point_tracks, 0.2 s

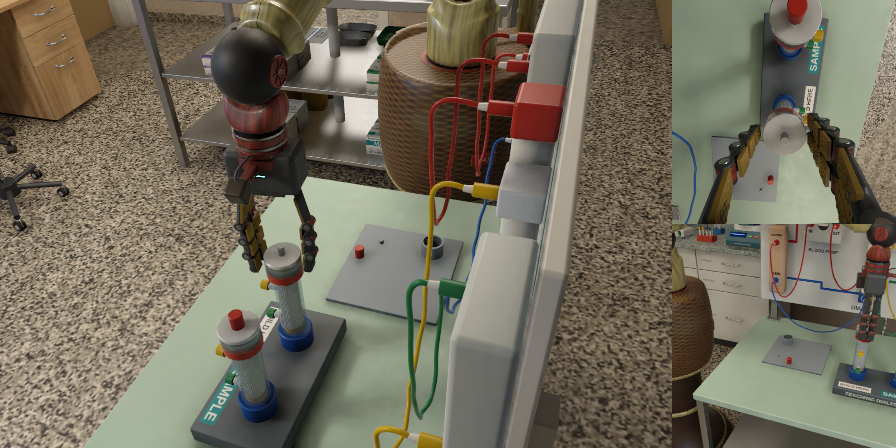R -75 43 801, 8 78 62, -97 -9 24, 62. Base. Camera 734, -8 -78 -62
0: (269.1, 183.4, 0.726)
1: (309.7, 257.1, 0.791)
2: (254.3, 250.9, 0.810)
base: (0.000, 0.000, 0.000)

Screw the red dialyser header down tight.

0: (269.5, 183.3, 0.726)
1: (311.1, 251.1, 0.800)
2: (252.6, 256.6, 0.800)
